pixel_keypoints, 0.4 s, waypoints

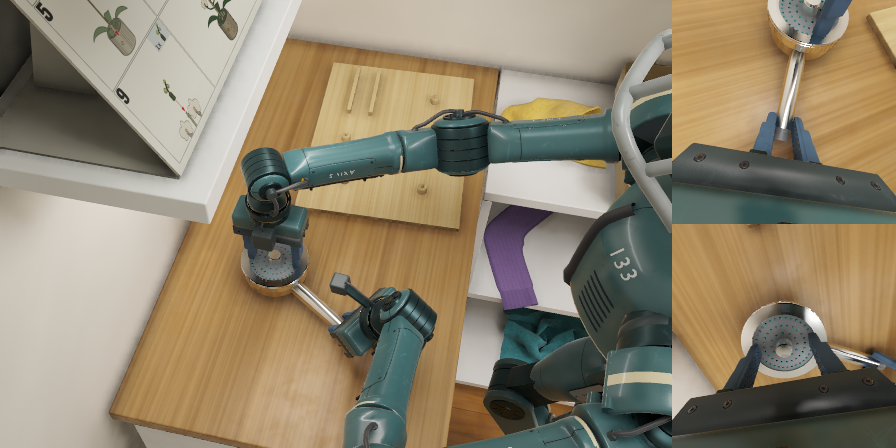R -102 52 1248, 0 60 80, 97 20 -15, 66. L 11 162 1203, -42 17 89, 70 -57 43, 22. Base. Camera 1077, 0 -61 -80

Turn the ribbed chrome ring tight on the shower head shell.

R432481500417538499459553500 L542641501511642497503653505 B500500500
